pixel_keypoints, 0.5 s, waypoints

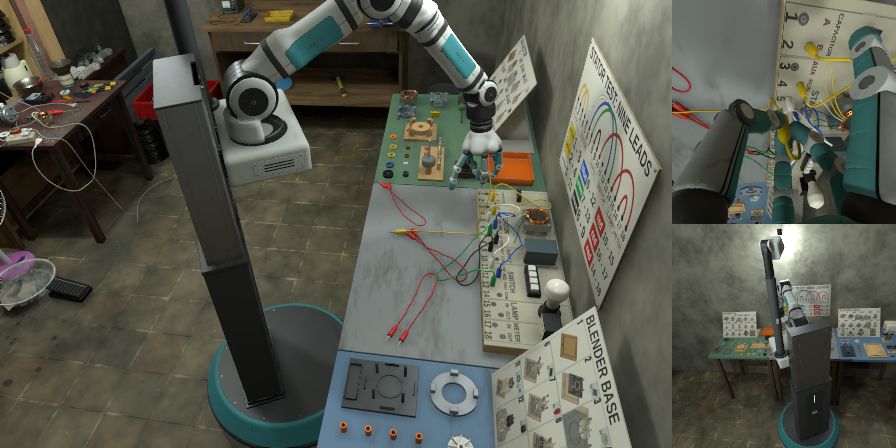R 423 -132 1434, 17 86 49, 50 35 -79, 7, tips 0 -11 143, 91 -30 145, 8 9 144, -8 9 144, -89 -29 145. Base. Camera 1017, -7 -75 -66

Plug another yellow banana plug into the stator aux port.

R649400537649453533653456538t500516489i500500500m488487488r513486488 B500500500
